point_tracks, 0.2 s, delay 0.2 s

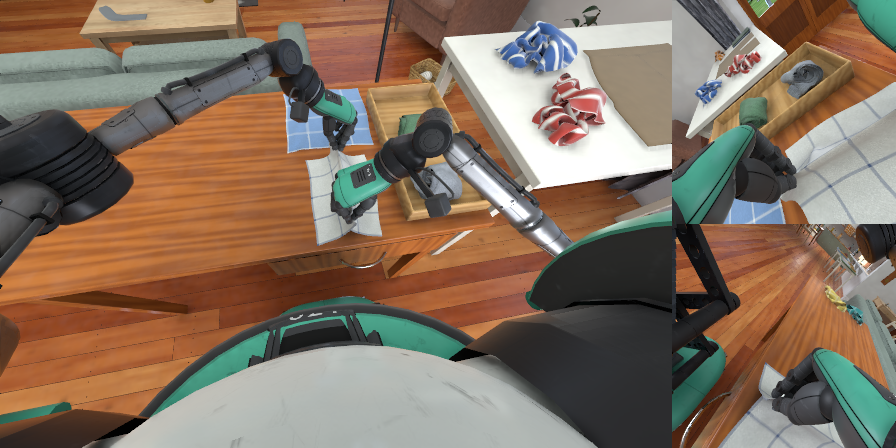R 31 -16 473, -1 42 91, -98 16 -9, 0, tips 15 40 125, 22 51 126, 3 51 126, -13 47 122, -28 49 109. L 7 -197 557, -2 43 90, -98 15 -9, 0, tips 16 -38 125, 22 -50 126, 3 -47 125, -12 -47 122, -28 -49 109. Base. Head -10 58. Camera 1273, 2 -42 -91
0: (355.5, 182.1, 0.364)
1: (354.5, 214.5, 0.474)
2: (345.3, 216.0, 0.472)
3: (0.015, 0.040, 0.125)
4: (0.022, 0.051, 0.126)
5: (0.003, 0.051, 0.126)
6: (-0.013, 0.047, 0.122)
7: (-0.028, 0.049, 0.109)
10: (339.9, 99.1, 0.448)
11: (334.0, 144.3, 0.556)
12: (341.9, 143.4, 0.558)
13: (0.016, -0.038, 0.125)
14: (0.022, -0.050, 0.126)
15: (0.003, -0.047, 0.125)
16: (-0.012, -0.047, 0.122)
17: (-0.028, -0.049, 0.109)
base: (0.000, 0.000, 0.000)
head: (-0.176, 1.013)

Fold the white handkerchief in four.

0: (360.1, 160.2, 0.318)
1: (357.8, 201.6, 0.428)
2: (347.6, 203.2, 0.427)
3: (0.019, 0.075, 0.108)
4: (0.018, 0.030, 0.116)
5: (0.005, 0.041, 0.120)
6: (-0.012, 0.048, 0.122)
10: (339.8, 73.2, 0.402)
11: (333.5, 128.0, 0.509)
12: (342.1, 127.0, 0.511)
13: (0.019, -0.074, 0.107)
14: (0.019, -0.031, 0.117)
15: (0.005, -0.038, 0.120)
